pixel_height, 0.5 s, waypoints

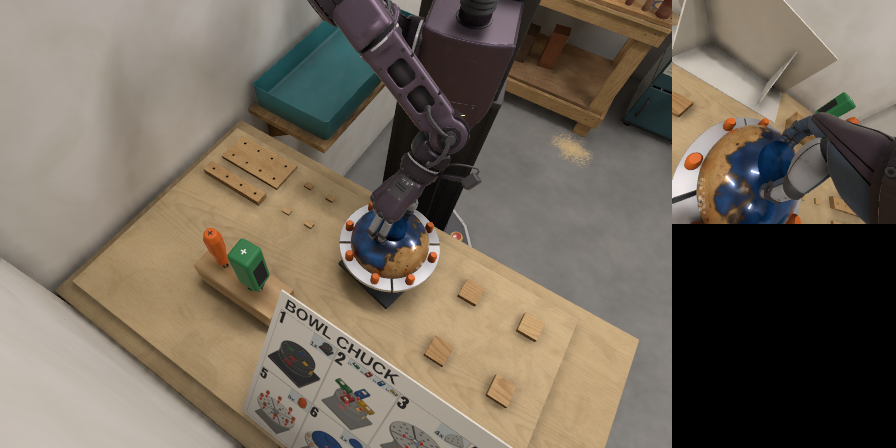R 113 680 398, 0 100 0, -76 0 -65, 53, tips 13 4 105, 20 70 105, 5 69 105, -9 36 47, -18 35 43. Base. Camera 854, 1 86 51, 100 -2 0

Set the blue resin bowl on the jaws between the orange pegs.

R393221192500500500501t500501500i500502500m500503501r500500501l500500501 B500500500
